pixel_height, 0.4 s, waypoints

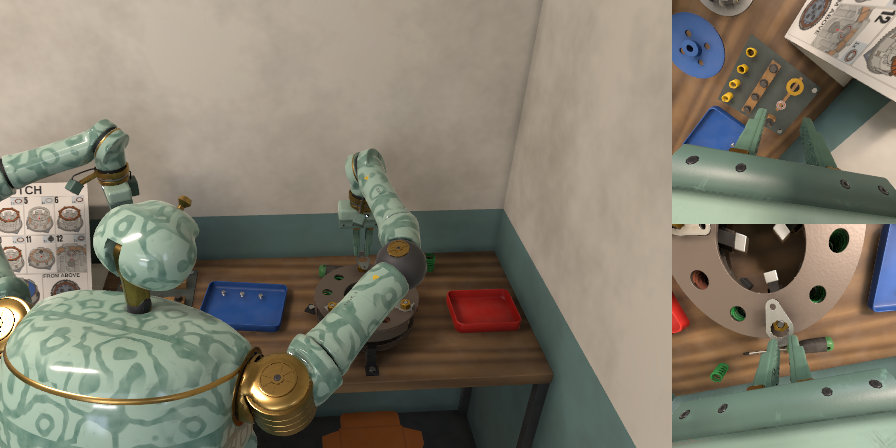R 74 851 1192, 0 100 0, -100 0 -7, 13. L -459 791 1183, 0 100 1, -45 0 89, 44. Base. Camera 991, 1 55 84, 100 -2 0

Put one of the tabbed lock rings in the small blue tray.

R341251140500418501487 L122225200500500500500 B500500500
